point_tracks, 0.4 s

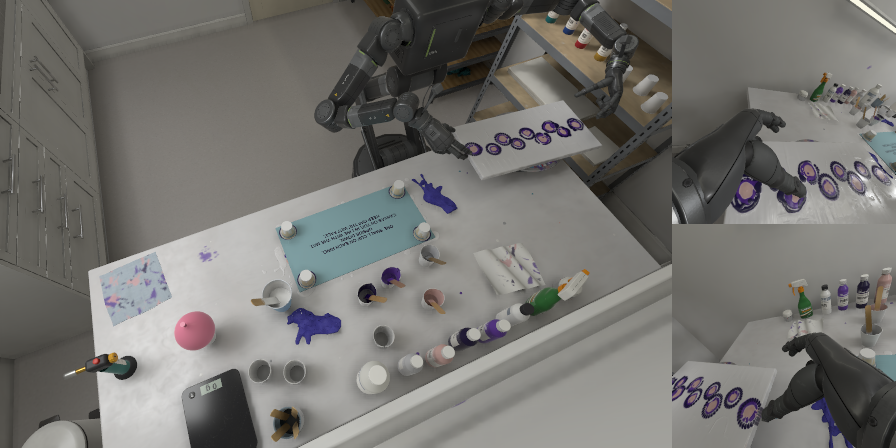R 412 -274 1122, 79 7 61, 28 85 -45, 94, tips 15 -8 124, 24 101 126, 7 101 126, -10 40 66, -22 39 60. L 906 -428 1201, -75 55 35, -40 -81 43, 94, tips 15 8 124, 24 -101 125, 6 -101 126, -10 -40 66, -22 -39 60. Base. Camera 1097, 0 -46 -89
0: (436.7, 132.4, 1.049)
1: (451.0, 128.5, 1.148)
2: (466.1, 153.8, 1.096)
3: (0.015, -0.008, 0.124)
4: (0.024, 0.101, 0.126)
5: (0.007, 0.101, 0.126)
6: (-0.010, 0.040, 0.066)
7: (-0.022, 0.039, 0.060)
10: (624.1, 79.5, 1.158)
11: (577.3, 92.9, 1.225)
12: (600.3, 114.0, 1.177)
13: (0.015, 0.008, 0.124)
14: (0.024, -0.101, 0.125)
15: (0.006, -0.101, 0.126)
16: (-0.010, -0.040, 0.066)
17: (-0.022, -0.039, 0.060)
base: (0.000, 0.000, 0.000)

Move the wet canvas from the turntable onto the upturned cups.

0: (438.5, 132.9, 1.121)
1: (453.7, 130.6, 1.217)
2: (465.8, 154.9, 1.164)
6: (-0.010, 0.041, 0.065)
7: (-0.021, 0.039, 0.059)
10: (633.1, 84.0, 1.227)
11: (588.3, 96.8, 1.295)
12: (610.7, 116.6, 1.245)
13: (0.015, 0.008, 0.125)
14: (0.024, -0.102, 0.125)
16: (-0.010, -0.040, 0.065)
